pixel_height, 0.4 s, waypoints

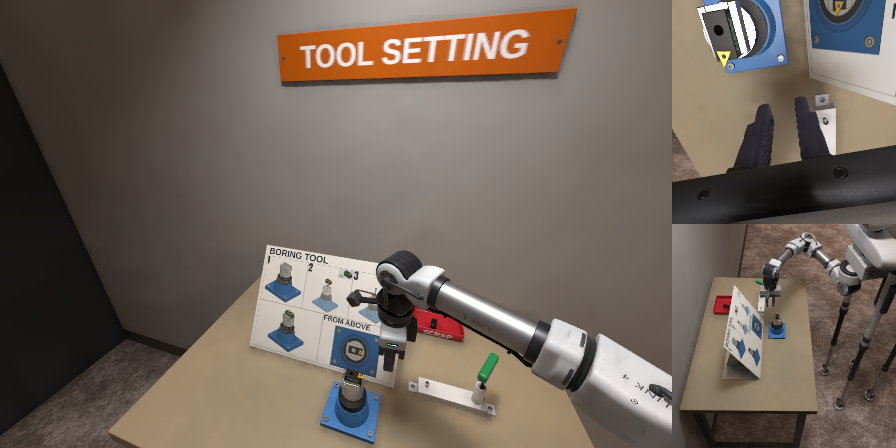R 114 487 378, 0 100 0, 23 0 97, 22. Base. Camera 640, 0 41 91, 100 0 0

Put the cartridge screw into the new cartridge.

R423363108500488499500 B500500500
